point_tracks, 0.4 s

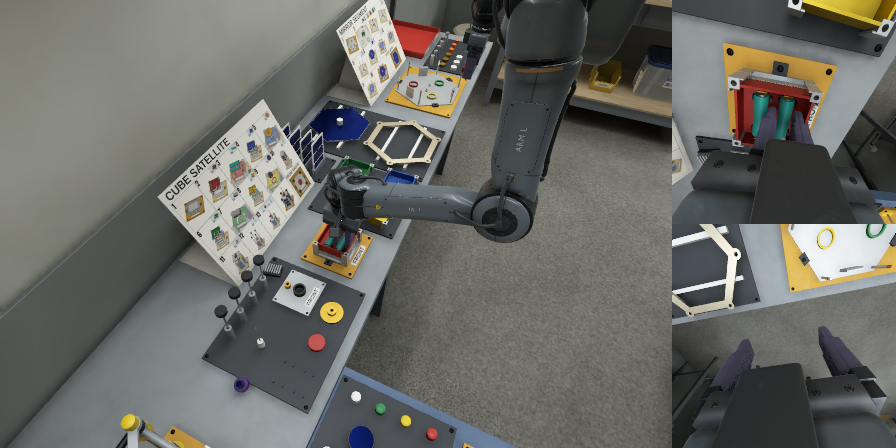R 444 -514 1287, 0 65 76, 43 -69 59, 94. L 19 43 1039, -1 66 75, 90 33 -28, 24. Base. Camera 862, 0 -65 -76
0: (480.6, 29.3, 1.196)
1: (466.1, 74.8, 1.254)
2: (473.9, 59.1, 1.321)
10: (343.1, 208.1, 0.948)
11: (349.6, 241.9, 1.033)
12: (334.7, 236.3, 1.045)
base: (0.000, 0.000, 0.000)

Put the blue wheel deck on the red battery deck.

10: (343.6, 205.9, 0.942)
11: (350.1, 240.0, 1.027)
12: (335.1, 234.4, 1.039)
